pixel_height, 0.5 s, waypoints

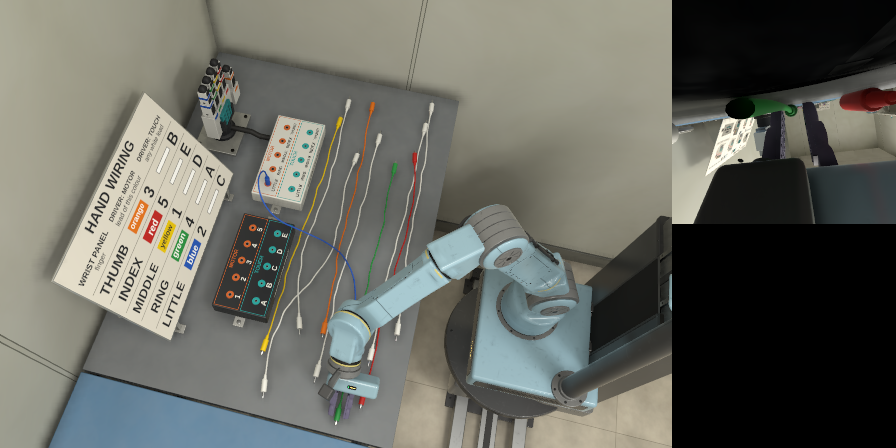R 16 1282 192, -18 64 -75, 97 0 -23, 19. Base. Camera 1296, 1 90 43, 100 -1 0

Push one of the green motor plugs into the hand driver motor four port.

R334408013500500500481
